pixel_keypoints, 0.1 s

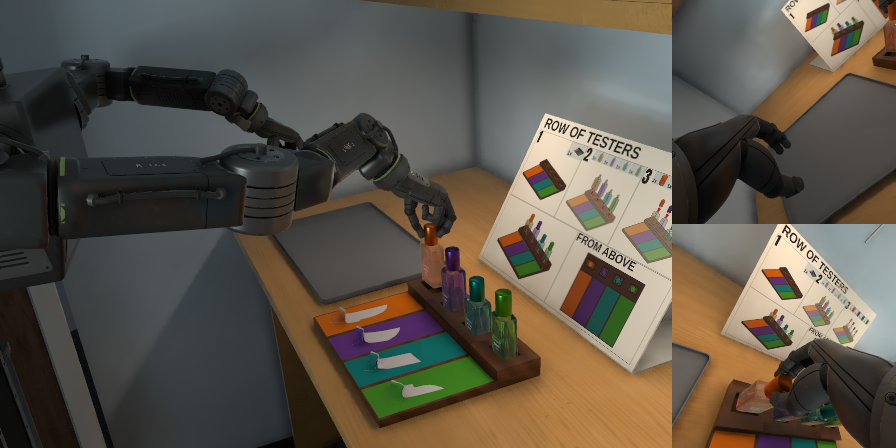R 159 11 1127, 14 90 42, 99 -12 -8, 16, tips 12 25 104, 20 54 105, 5 54 105, -8 35 48, -18 34 43. L -97 -112 1378, 11 91 39, -94 23 -26, 39, tips 12 -14 105, 20 -65 105, 5 -65 105, -8 -34 55, -18 -33 50. Base. Camera 604, -12 -91 -39

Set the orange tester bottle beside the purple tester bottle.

R587421504587520504599517505t501513496i499493498m500493497r500500500l500501500 L444333500440422501465413499t500500500m500500500r500500500l500500499 B500500500
